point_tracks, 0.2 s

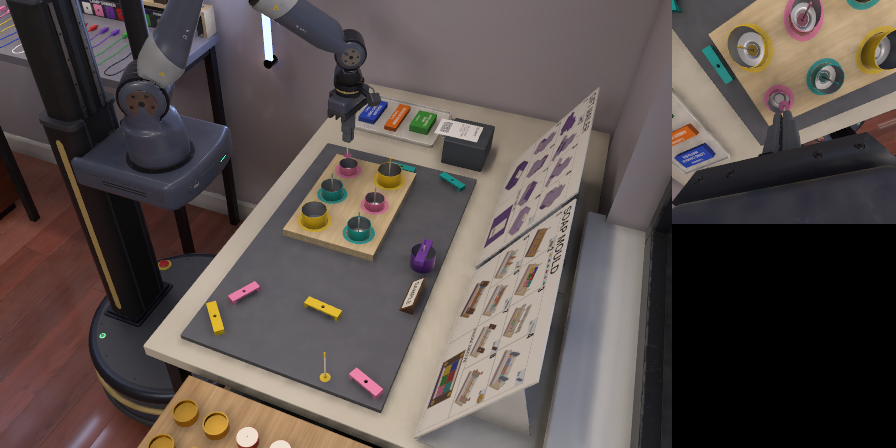R 30 -213 1470, 0 75 66, -54 56 -63, 2. Base. Camera 971, 0 -74 -67
0: (347.9, 90.8, 1.390)
1: (349.5, 133.0, 1.477)
2: (344.8, 137.1, 1.463)
base: (0.000, 0.000, 0.000)

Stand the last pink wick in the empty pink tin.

0: (348.7, 97.4, 1.415)
1: (350.2, 138.4, 1.502)
2: (345.9, 142.3, 1.489)
